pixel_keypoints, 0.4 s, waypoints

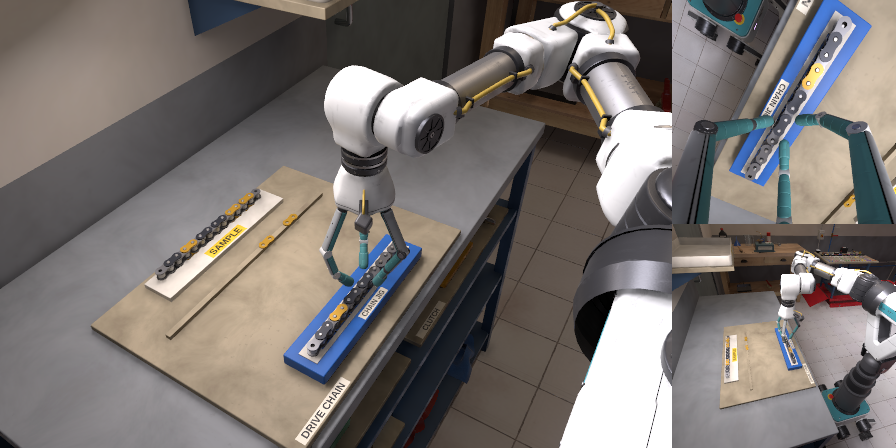R 43 76 876, 3 76 65, -84 -33 42, 34, tips 0 -23 199, 21 12 200, -20 12 200. Base. Camera 694, -3 -76 -65

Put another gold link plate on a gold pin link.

R445424582465520576439504574t500500501i500500500m500500500
